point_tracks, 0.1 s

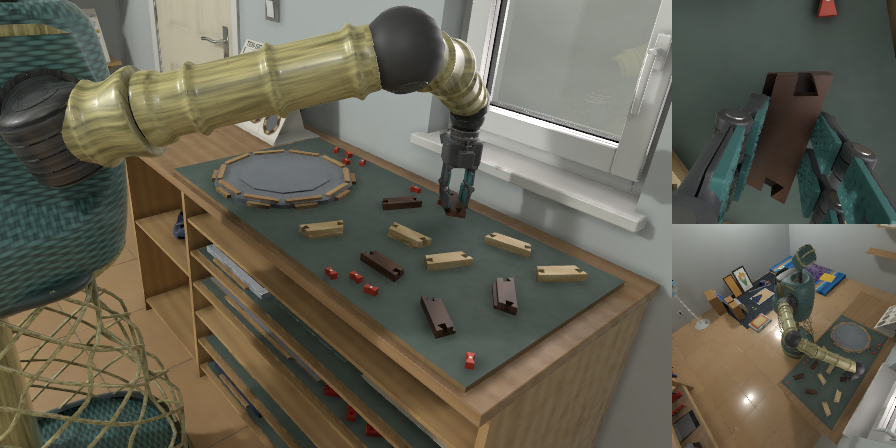R 282 -64 1313, -5 88 47, 100 2 7, 33. Base. Camera 625, 5 -88 -46
0: (461.0, 148.6, 1.257)
1: (442.2, 196.0, 1.311)
2: (464.1, 196.5, 1.315)
base: (0.000, 0.000, 0.000)

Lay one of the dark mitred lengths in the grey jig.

0: (443.1, 139.1, 1.287)
1: (432.0, 186.2, 1.341)
2: (440.3, 186.2, 1.344)
